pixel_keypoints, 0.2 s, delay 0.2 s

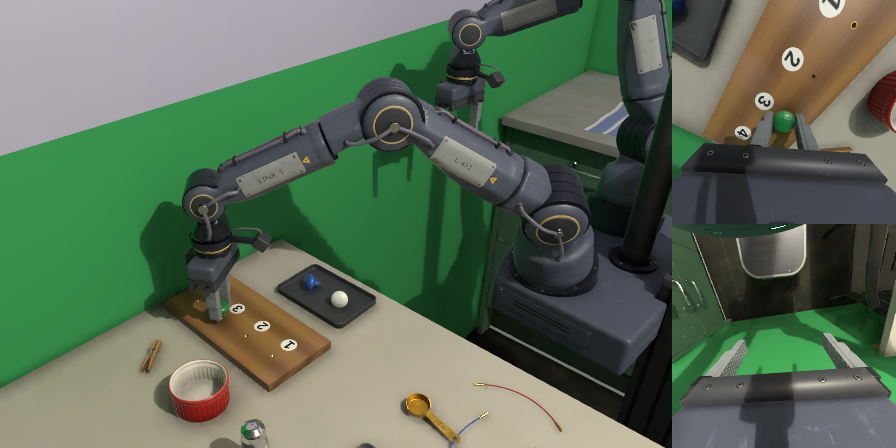R 261 -193 1324, 1 85 52, -73 36 -58, 110. L -205 146 1081, 0 86 52, -23 50 -83, 31. Camera 727, -1 -85 -52

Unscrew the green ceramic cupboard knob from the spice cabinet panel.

R624285500636354500599379500 L377538501391630507376613494
